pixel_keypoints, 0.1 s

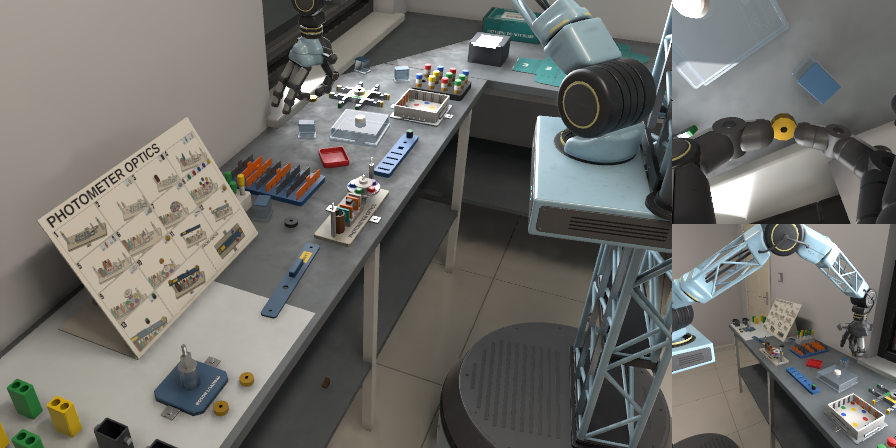R -66 -358 1878, -1 83 56, -81 32 -48, 17, tips 0 -21 158, 30 105 171, 0 19 160, -30 103 172. Base. Camera 888, -1 -82 -58

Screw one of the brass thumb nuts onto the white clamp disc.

R480249473484310472477312476t500506497i500492504m500490496r500495503 B500500500
